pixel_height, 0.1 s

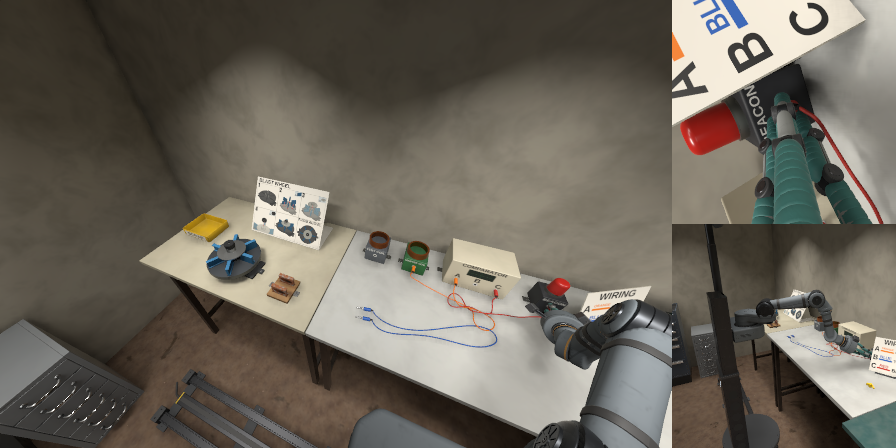R 806 784 435, 58 50 65, 16 71 -69, 16. Base. Camera 842, 0 64 77, 100 0 0

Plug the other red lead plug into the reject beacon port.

R551309058501500500510
